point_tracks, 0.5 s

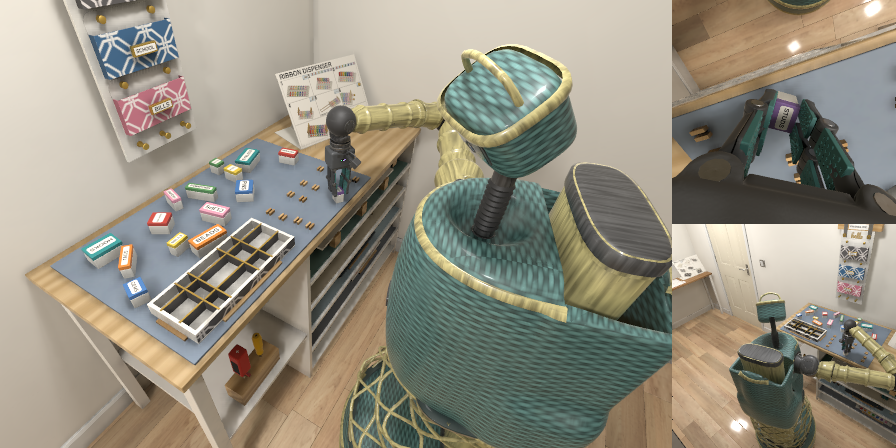R 8 -122 1210, -3 75 66, -91 25 -33, 27. Base. Camera 768, 3 -75 -66
0: (338.7, 153.9, 1.131)
1: (343.9, 184.4, 1.218)
2: (330.8, 187.5, 1.202)
base: (0.000, 0.000, 0.000)

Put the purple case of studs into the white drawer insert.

0: (332.7, 139.0, 1.081)
1: (337.7, 172.3, 1.165)
2: (325.4, 174.6, 1.153)
